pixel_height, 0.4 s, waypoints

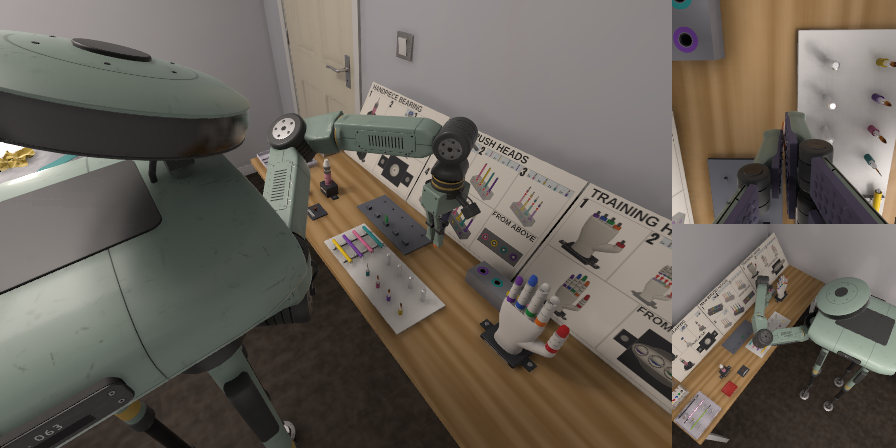R 199 551 557, 0 100 1, -88 0 -48, 1. Base. Camera 723, -5 67 74, 100 7 0

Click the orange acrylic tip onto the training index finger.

R479263218500499500499 B500500500
